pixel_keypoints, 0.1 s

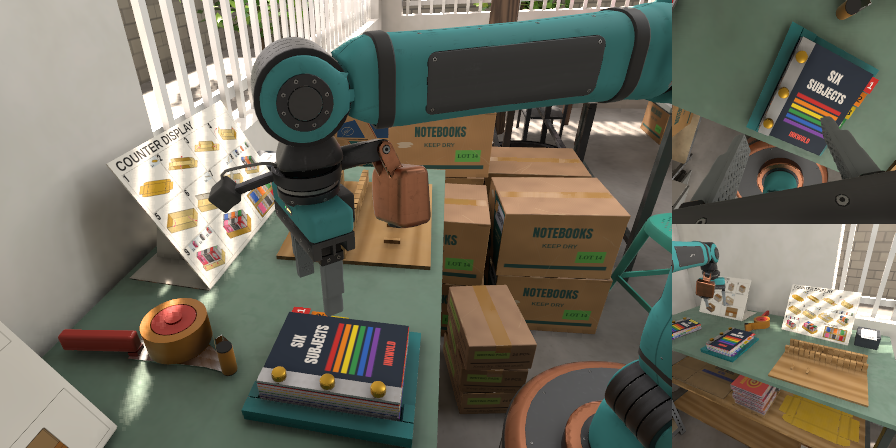R -21 70 516, 6 86 51, -44 -44 78, 70. Base. Camera 1369, -5 -86 -51

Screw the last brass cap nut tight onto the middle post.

done
